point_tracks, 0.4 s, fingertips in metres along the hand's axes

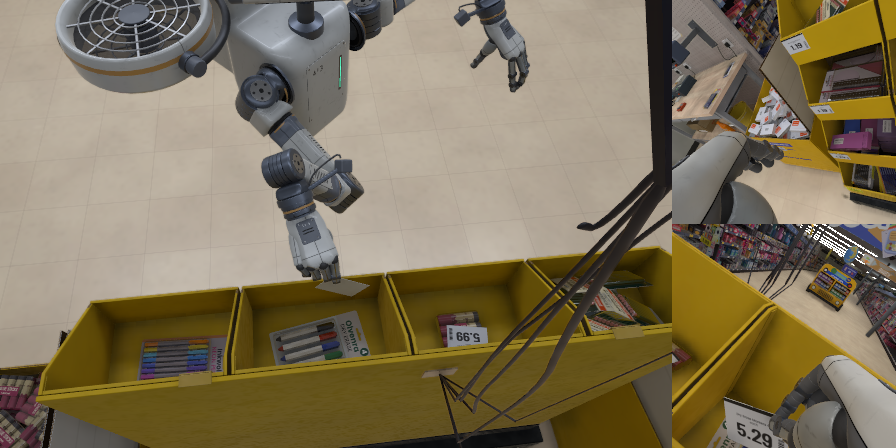R -5 95 939, 22 65 73, 28 67 -68, 0, tips 18 48 123, 16 58 124, 7 45 63, -10 43 56, -22 42 51. L 394 -370 1239, -1 51 86, -75 -57 33, 96, tips 15 12 123, 21 -106 124, 4 -106 125, -13 -107 122, -28 -104 102. Camera 1323, 1 -51 -86
0: (316.6, 232.9, 0.852)
1: (330.8, 269.4, 0.946)
2: (333.7, 277.3, 0.932)
3 thumb: (0.018, 0.048, 0.123)
4 index: (0.016, 0.058, 0.124)
5 middle: (0.007, 0.045, 0.063)
6 ring: (-0.010, 0.043, 0.056)
7 little: (-0.022, 0.042, 0.051)
10: (508.4, 33.8, 1.136)
11: (473.9, 63.3, 1.259)
12: (513.7, 85.5, 1.220)
13 thumb: (0.015, 0.012, 0.123)
14 index: (0.021, -0.106, 0.124)
15 middle: (0.004, -0.106, 0.125)
16 ring: (-0.013, -0.107, 0.122)
17 little: (-0.028, -0.104, 0.102)

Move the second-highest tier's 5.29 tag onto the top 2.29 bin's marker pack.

0: (286.8, 266.9, 0.884)
1: (302.0, 291.7, 0.987)
2: (304.9, 300.2, 0.975)
3 thumb: (0.017, 0.068, 0.113)
4 index: (0.020, 0.036, 0.114)
10: (508.4, 33.9, 1.136)
11: (473.8, 63.3, 1.259)
12: (513.7, 85.5, 1.220)
